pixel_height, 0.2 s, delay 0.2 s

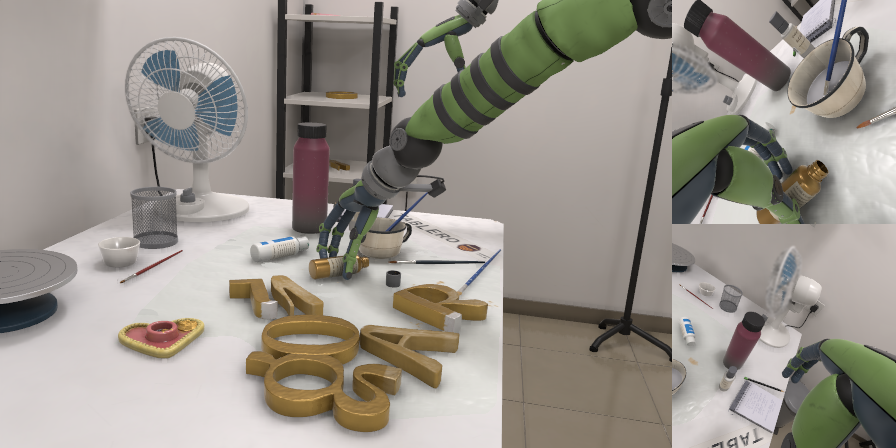R 206 106 1339, 0 100 0, -97 0 24, 118, tips 15 -28 141, 23 110 144, 6 110 144. L 18 366 1019, -30 94 -16, 45 0 -89, 54, tips 15 -6 146, 23 -75 144, 6 -76 144. Camera 387, 1 28 96, 100 -4 0

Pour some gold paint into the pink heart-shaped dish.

R435091282 L338266014500500500499t500500500i500500500m500500500
